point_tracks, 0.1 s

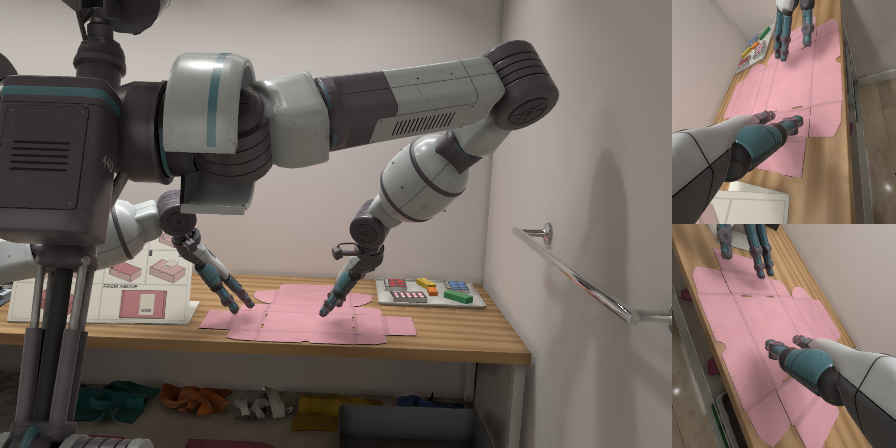R 62 222 1542, 24 97 9, -45 3 89, 59, tips 89 108 107, 47 181 115, 8 194 120. L -325 202 1580, -32 93 20, -74 -12 -66, 59, tips 89 -108 107, 47 -180 115, 8 -194 120. Base. Camera 1329, 3 -98 -17
0: (349.4, 269.3, 1.531)
1: (370.4, 321.0, 1.506)
2: (353.9, 317.7, 1.577)
3: (0.089, 0.108, 0.107)
4: (0.047, 0.181, 0.115)
5: (0.008, 0.194, 0.120)
10: (212.0, 262.0, 1.557)
11: (182.5, 307.9, 1.554)
12: (211.8, 309.0, 1.606)
13: (0.089, -0.108, 0.107)
14: (0.047, -0.180, 0.115)
15: (0.008, -0.194, 0.120)
base: (0.000, 0.000, 0.000)

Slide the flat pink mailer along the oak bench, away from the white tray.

0: (349.2, 274.8, 1.534)
1: (370.2, 326.6, 1.508)
2: (353.7, 323.0, 1.579)
4: (0.047, 0.180, 0.114)
10: (212.4, 267.5, 1.558)
11: (182.8, 313.3, 1.556)
12: (212.3, 314.3, 1.608)
15: (0.007, -0.194, 0.120)
